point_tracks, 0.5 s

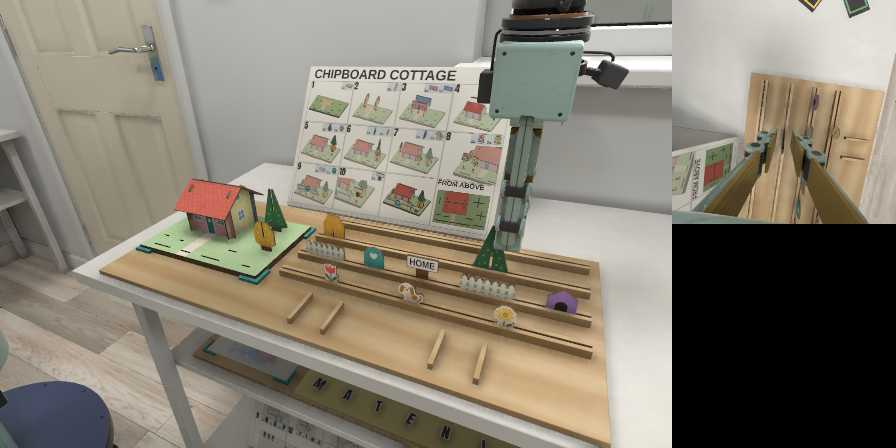R 241 6 567, 6 88 48, -46 45 -77, 28. Base. Camera 382, -6 -88 -47
0: (524.2, 142.7, 0.509)
1: (512.1, 219.4, 0.585)
2: (507.6, 235.3, 0.548)
base: (0.000, 0.000, 0.000)

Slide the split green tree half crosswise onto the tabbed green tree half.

0: (519.8, 166.8, 0.524)
1: (508.8, 238.5, 0.600)
2: (504.2, 255.3, 0.563)
